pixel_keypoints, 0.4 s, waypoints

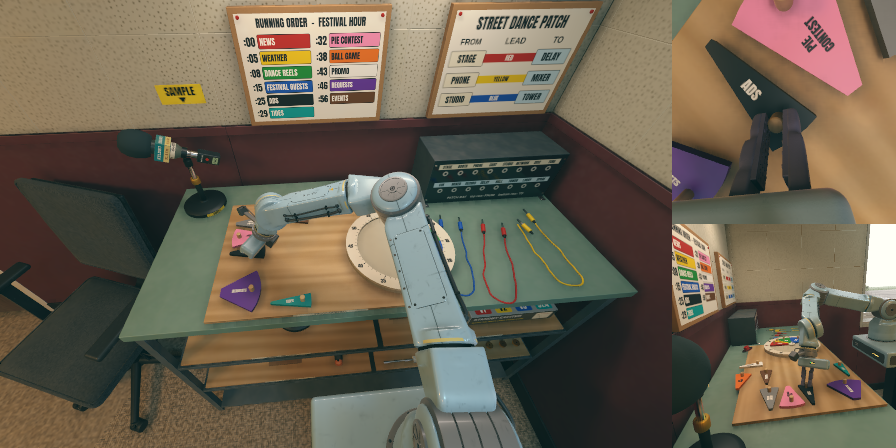R -241 68 871, -39 52 76, 42 -63 65, 12. Camera 702, 0 -71 -71

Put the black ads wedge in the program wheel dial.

R430488462420523472424516463
